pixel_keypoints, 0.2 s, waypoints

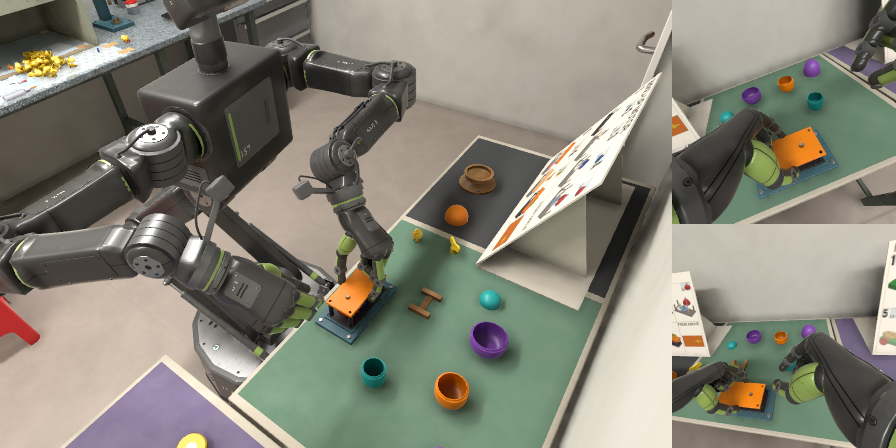R -38 103 679, 54 20 82, 68 47 -56, 5, tips 15 32 124, 16 61 126, 6 43 74, -10 40 66, -22 39 59. L 37 110 815, -17 90 40, -80 -37 48, 32, tips 15 -15 124, 15 -78 125, 7 -45 63, -10 -42 56, -22 -41 51. Camera 683, -6 -74 -67

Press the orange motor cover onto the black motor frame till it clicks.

R418593500467595502480611498t500500500i500500500m500500500r500500499l500500500 L534503503512587498529600507t501485498i501515498m500500500r500501501l501501501
